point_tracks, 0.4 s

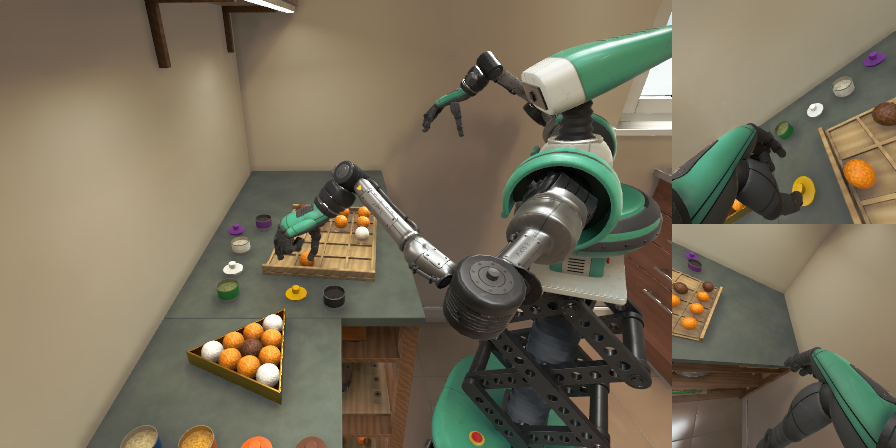R 344 -300 1172, 1 88 47, -84 -25 48, 96, tips 15 -12 123, 21 106 124, 4 106 125, -13 107 122, -28 104 102. L -90 70 814, -10 88 46, 99 4 13, 33, tips 15 -14 124, 15 -80 125, 6 -43 74, -9 -40 66, -21 -39 60. Camera 544, -1 -88 -47
0: (447.2, 90.3, 1.115)
1: (460.1, 131.9, 1.144)
2: (424.7, 127.3, 1.200)
3: (0.015, -0.012, 0.123)
4: (0.021, 0.106, 0.124)
5: (0.004, 0.106, 0.125)
6: (-0.013, 0.107, 0.122)
7: (-0.028, 0.104, 0.102)
10: (297.4, 205.7, 0.758)
11: (306.6, 254.6, 0.817)
12: (282.8, 253.8, 0.810)
13: (0.015, -0.014, 0.124)
14: (0.015, -0.080, 0.125)
15: (0.006, -0.043, 0.074)
16: (-0.009, -0.040, 0.066)
17: (-0.021, -0.039, 0.060)

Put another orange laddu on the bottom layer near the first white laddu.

0: (447.3, 90.2, 1.115)
1: (460.2, 131.9, 1.144)
2: (424.8, 127.3, 1.200)
10: (310.9, 198.3, 0.834)
11: (316.8, 243.7, 0.893)
12: (295.1, 242.3, 0.885)
13: (0.015, -0.013, 0.124)
17: (-0.021, -0.039, 0.059)
